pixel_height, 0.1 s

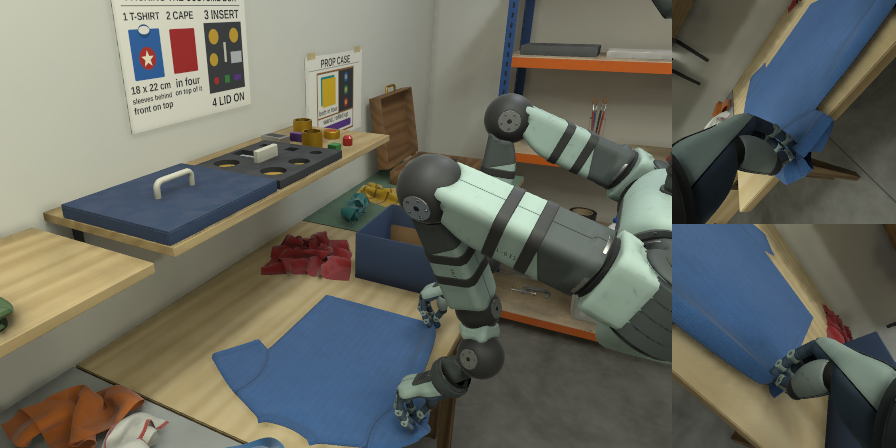R 217 666 1005, 1 100 -1, -88 1 48, 0, tips 10 39 102, 20 44 105, 3 48 106, -10 41 102. L 139 666 705, 0 100 0, 88 -1 -48, 0, tips 13 -40 102, 21 -46 105, 4 -46 104, -10 -42 102. Base. Camera 693, 0 39 92, 100 0 0

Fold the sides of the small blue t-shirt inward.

R431321027t506523488i496487493m501489495r500501500 L416416029t503479488i496514494m500507497r500499500 B500500500
